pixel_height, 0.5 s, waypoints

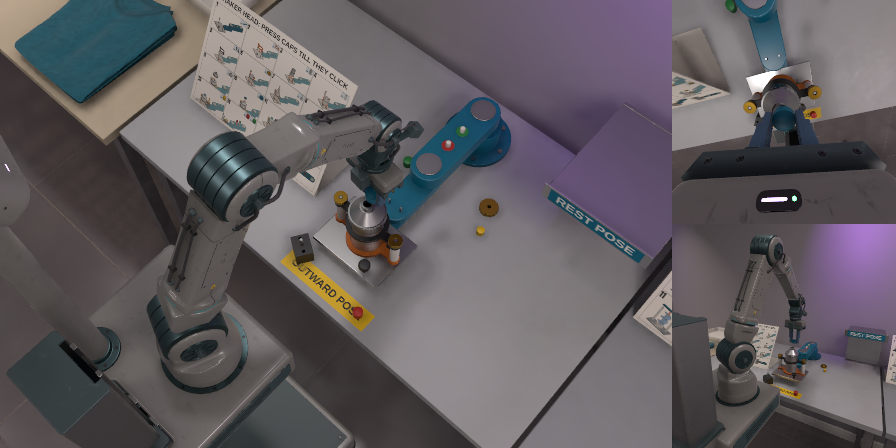R 39 1307 744, 0 100 0, 63 0 -78, 32. Base. Camera 1555, -2 89 46, 100 3 0

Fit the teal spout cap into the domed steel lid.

R367196233500494500490 B500500500
